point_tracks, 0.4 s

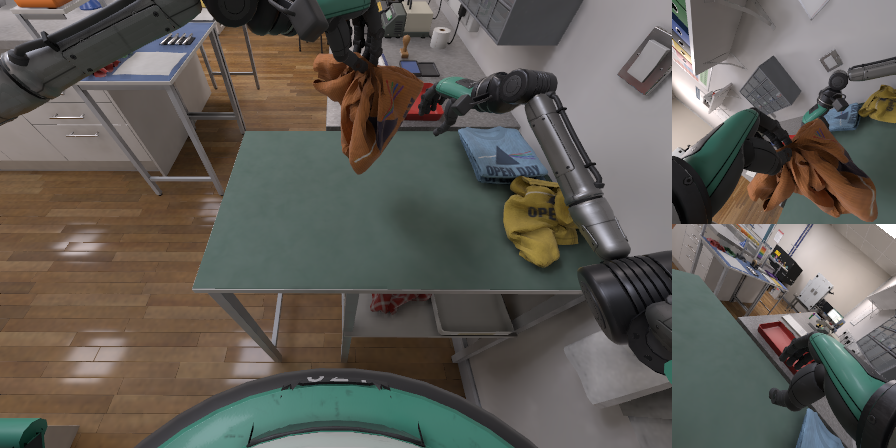R 224 -244 636, -14 31 94, -40 -88 23, 46, tips 15 16 124, 21 77 125, 4 77 126, -12 77 122, -27 80 109. L 44 -246 414, 37 27 89, -68 73 7, 1, tips 15 -43 122, 22 -58 125, 4 -59 124, -12 -54 122, -28 -56 109. Base. Head 0 52. Camera 1416, 0 -60 -80
0: (459.2, 77.5, 0.523)
1: (437.0, 130.5, 0.628)
2: (423.4, 108.3, 0.644)
3: (0.015, 0.016, 0.124)
4: (0.021, 0.077, 0.125)
5: (0.004, 0.077, 0.126)
6: (-0.012, 0.077, 0.122)
7: (-0.027, 0.080, 0.109)
10: (334.1, -22.1, 0.307)
11: (358.8, 67.3, 0.414)
12: (368.2, 56.8, 0.413)
13: (0.015, -0.043, 0.122)
14: (0.022, -0.058, 0.125)
15: (0.004, -0.059, 0.124)
16: (-0.012, -0.054, 0.122)
17: (-0.028, -0.056, 0.109)
base: (0.000, 0.000, 0.000)
head: (0.000, 0.908)

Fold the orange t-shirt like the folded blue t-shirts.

0: (459.3, 77.6, 0.523)
1: (437.1, 130.6, 0.628)
2: (423.5, 108.3, 0.644)
5: (0.004, 0.078, 0.126)
6: (-0.012, 0.078, 0.122)
7: (-0.028, 0.079, 0.109)
10: (309.3, -78.0, 0.264)
11: (347.2, 30.5, 0.374)
12: (355.9, 17.7, 0.371)
13: (0.018, -0.060, 0.114)
14: (0.020, -0.045, 0.120)
15: (0.004, -0.053, 0.122)
